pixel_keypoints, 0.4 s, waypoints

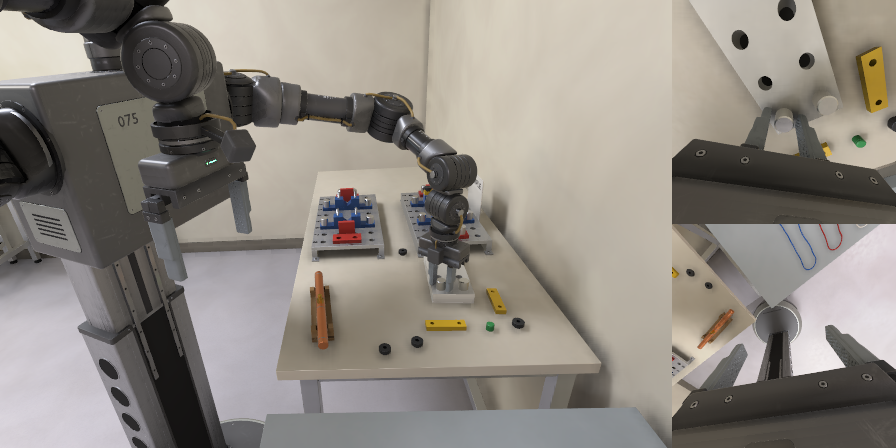R -151 25 479, 6 90 43, -42 41 -81, 110. L 261 146 969, 6 90 43, 70 27 -66, 35. Camera 611, -6 -90 -43

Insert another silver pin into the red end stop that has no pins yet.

R357386501 L606523501607588512599584490
